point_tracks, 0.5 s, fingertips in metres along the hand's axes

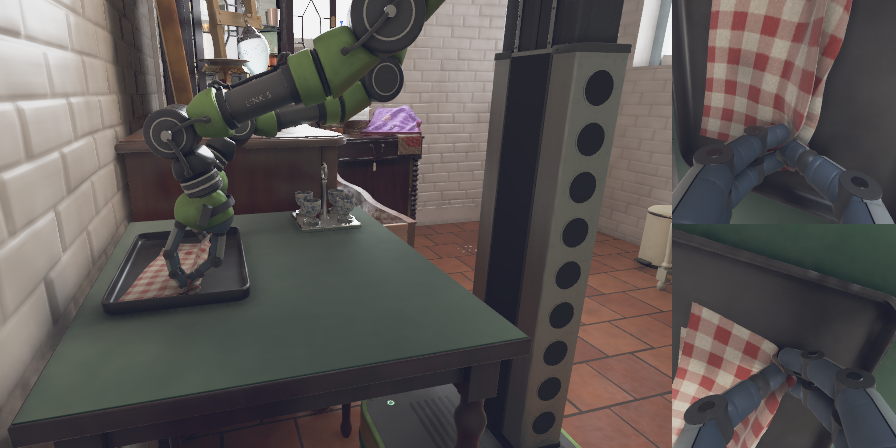R -270 23 927, -1 98 22, 81 -12 58, 0, tips 0 -6 146, 12 4 147, -12 4 148. L -244 86 719, -31 93 20, 91 23 33, 0, tips 0 5 146, 12 -4 147, -12 -5 147. Base. Camera 320, 0 -96 -29
0: (204.4, 177.4, 0.901)
1: (202.6, 234.7, 0.922)
2: (211.9, 233.5, 0.933)
3 thumb: (0.000, -0.006, 0.146)
4 index: (0.012, 0.004, 0.147)
5 middle: (-0.012, 0.004, 0.148)
10: (204.8, 206.9, 0.695)
11: (192.6, 276.6, 0.722)
12: (180.1, 274.3, 0.716)
13 thumb: (0.000, 0.005, 0.146)
14 index: (0.012, -0.004, 0.147)
15 middle: (-0.012, -0.005, 0.147)
base: (0.000, 0.000, 0.000)

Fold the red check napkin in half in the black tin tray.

0: (204.0, 171.0, 0.897)
1: (202.2, 228.7, 0.917)
2: (211.5, 227.5, 0.929)
3 thumb: (0.000, 0.028, 0.123)
4 index: (0.012, -0.020, 0.132)
5 middle: (-0.012, -0.026, 0.129)
10: (204.1, 198.7, 0.692)
11: (191.8, 269.1, 0.719)
12: (179.2, 266.6, 0.712)
13 thumb: (0.000, -0.029, 0.121)
14 index: (0.012, 0.025, 0.130)
15 middle: (-0.012, 0.021, 0.131)
